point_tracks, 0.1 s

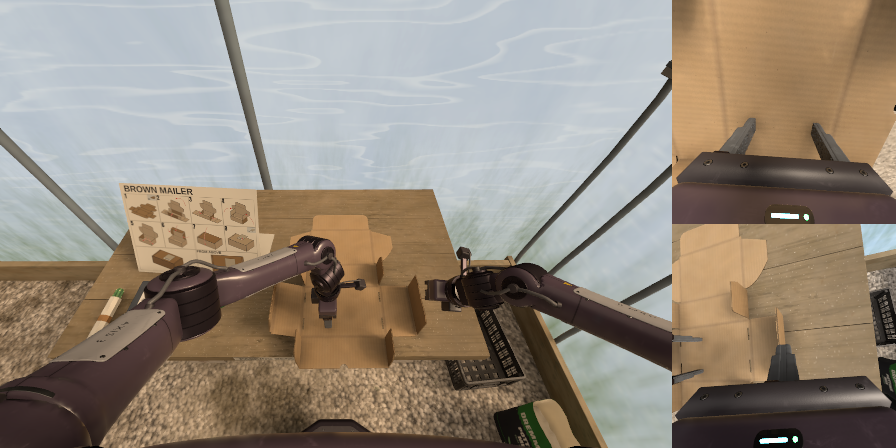R 257 189 748, -18 27 95, 98 12 15, 0. L -23 259 827, -1 65 76, 1 76 -65, 80. Base. Head 0 49. Camera 1625, 0 -65 -76
0: (455.7, 290.5, 0.634)
1: (426.1, 292.0, 0.746)
2: (433.0, 292.6, 0.749)
10: (326.7, 290.5, 0.736)
11: (327.2, 325.7, 0.794)
12: (327.5, 293.7, 0.859)
base: (0.000, 0.000, 0.000)
head: (0.000, 0.861)

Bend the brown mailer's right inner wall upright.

0: (454.9, 299.7, 0.666)
1: (426.8, 298.8, 0.779)
2: (433.4, 299.3, 0.782)
10: (327.0, 292.4, 0.744)
11: (327.7, 327.1, 0.802)
12: (327.9, 295.3, 0.867)
base: (0.000, 0.000, 0.001)
